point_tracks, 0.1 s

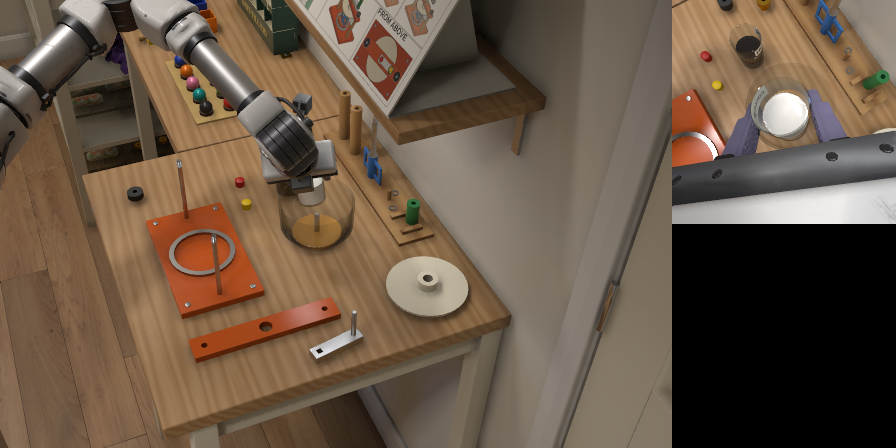R -46 -80 1404, 10 16 98, 99 -13 -8, 50. Base. Camera 1028, 2 -74 -67
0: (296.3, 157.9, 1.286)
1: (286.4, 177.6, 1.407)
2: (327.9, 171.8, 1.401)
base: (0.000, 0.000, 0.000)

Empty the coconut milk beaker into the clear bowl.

0: (308.2, 168.9, 1.271)
1: (304.8, 189.0, 1.392)
2: (341.0, 184.7, 1.383)
